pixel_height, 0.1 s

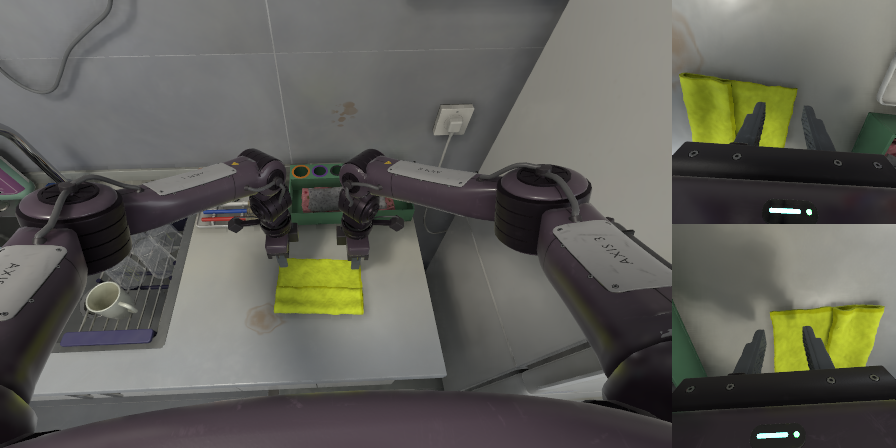R 46 717 386, 0 100 -4, 5 -4 -100, 42. L -132 717 391, 0 100 -4, -6 4 100, 42. Base. Camera 767, 0 83 56, 100 0 0

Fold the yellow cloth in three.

R353256046500500500500 L283254046 B500500500
